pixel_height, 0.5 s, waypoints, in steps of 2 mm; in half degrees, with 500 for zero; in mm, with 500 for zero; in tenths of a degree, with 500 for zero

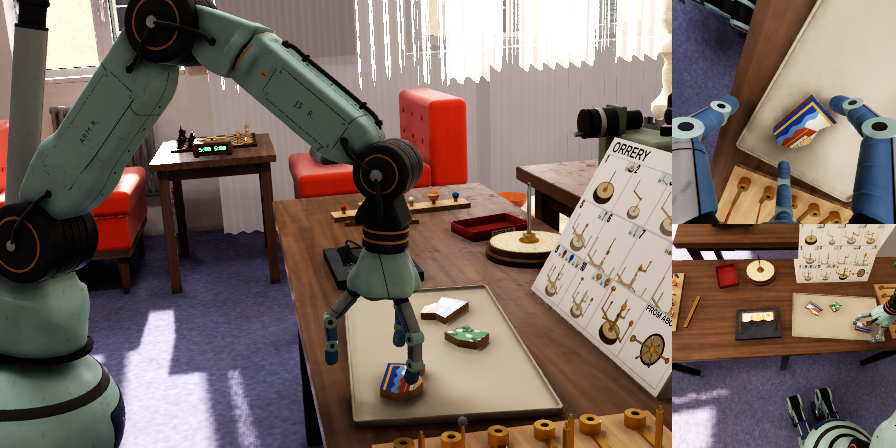R 33 430 941, -9 100 0, 99 8 6, 113, tips 0 -64 147, 56 32 147, -56 32 147. Base. Camera 1243, -2 25 97, 100 6 0

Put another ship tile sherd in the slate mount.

R380373393500502501501t500500500i500500500m500500500
